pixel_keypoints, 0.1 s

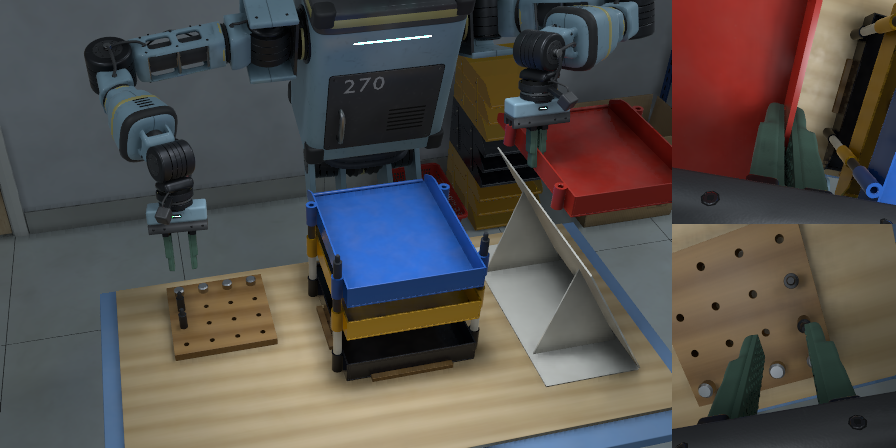R -297 75 1699, 4 92 38, -99 9 -12, 32. L 377 -121 1652, 6 92 38, -97 14 -19, 3. Base. Camera 1240, 0 -80 -60

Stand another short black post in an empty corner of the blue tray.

R335495515356577515329581515 L698310500692403500702401499 B500500500
